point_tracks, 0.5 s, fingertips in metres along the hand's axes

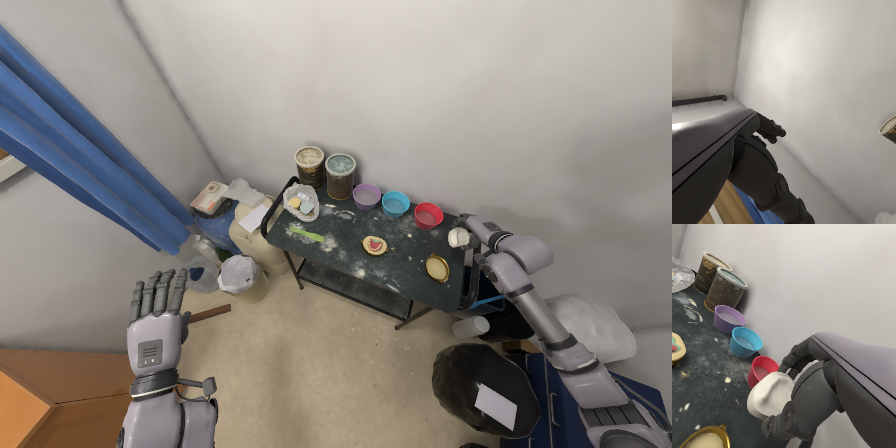R 408 36 735, -3 30 95, -14 -94 30, 57, tips 14 7 124, 23 78 125, 5 79 125, -12 43 56, -28 40 51. L -329 154 478, -30 -44 85, -11 90 43, 96, tips 15 12 123, 26 -105 124, 5 -106 125, -16 -106 122, -40 -102 103. Base. Head -10 58. Camera 852, 0 -53 -85
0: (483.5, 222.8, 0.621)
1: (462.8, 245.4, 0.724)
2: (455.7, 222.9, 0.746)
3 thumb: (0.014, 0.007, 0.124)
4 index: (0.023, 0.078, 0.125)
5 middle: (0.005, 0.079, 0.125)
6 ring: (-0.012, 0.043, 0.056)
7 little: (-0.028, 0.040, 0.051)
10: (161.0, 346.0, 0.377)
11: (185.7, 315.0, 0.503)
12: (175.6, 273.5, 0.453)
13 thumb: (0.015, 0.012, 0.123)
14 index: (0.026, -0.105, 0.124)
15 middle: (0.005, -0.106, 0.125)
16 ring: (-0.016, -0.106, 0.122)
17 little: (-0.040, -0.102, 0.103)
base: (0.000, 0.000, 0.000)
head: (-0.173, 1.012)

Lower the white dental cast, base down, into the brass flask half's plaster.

0: (483.3, 222.6, 0.621)
1: (462.0, 243.0, 0.726)
2: (456.2, 224.8, 0.744)
3 thumb: (0.015, 0.022, 0.123)
4 index: (0.022, 0.071, 0.124)
5 middle: (0.005, 0.072, 0.124)
10: (160.7, 345.8, 0.377)
11: (185.4, 314.7, 0.503)
12: (175.3, 273.3, 0.453)
base: (0.000, -0.028, -0.029)
head: (-0.171, 1.013)
